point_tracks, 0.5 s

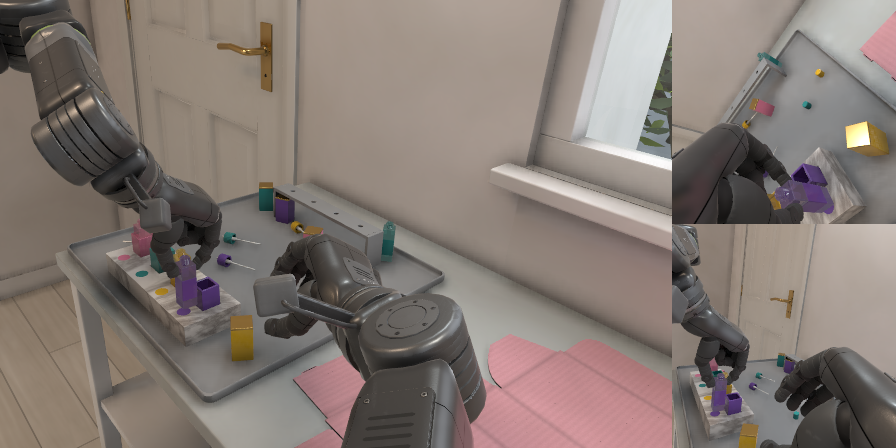R -55 75 551, -58 40 71, 13 -82 56, 36, tips 15 21 124, 21 72 125, 4 72 125, -12 73 122, -28 75 109. L -188 51 691, -22 77 60, -74 26 -62, 6, tips 15 -32 124, 16 -62 125, 7 -44 64, -10 -41 58, -21 -40 52. Base. Camera 472, 5 -90 -44
0: (351.7, 256.4, 0.465)
1: (273.8, 325.4, 0.535)
2: (284.1, 274.2, 0.566)
3: (0.015, 0.021, 0.124)
4: (0.021, 0.072, 0.125)
5: (0.004, 0.072, 0.125)
6: (-0.012, 0.073, 0.122)
7: (-0.028, 0.075, 0.109)
10: (190.0, 185.4, 0.619)
11: (174.0, 266.9, 0.683)
12: (192.9, 260.5, 0.699)
13: (0.015, -0.032, 0.124)
14: (0.016, -0.062, 0.125)
15: (0.007, -0.044, 0.064)
16: (-0.010, -0.041, 0.058)
17: (-0.021, -0.040, 0.052)
base: (0.000, 0.000, 0.000)

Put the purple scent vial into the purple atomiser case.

0: (351.7, 256.5, 0.465)
1: (273.9, 325.6, 0.535)
2: (284.2, 274.2, 0.566)
3: (0.015, 0.021, 0.125)
4: (0.021, 0.072, 0.126)
7: (-0.027, 0.075, 0.109)
10: (210.8, 158.8, 0.636)
11: (194.9, 240.2, 0.701)
12: (208.7, 235.7, 0.714)
13: (0.017, -0.045, 0.120)
14: (0.018, -0.050, 0.121)
15: (0.007, -0.045, 0.063)
16: (-0.010, -0.043, 0.056)
17: (-0.021, -0.042, 0.051)
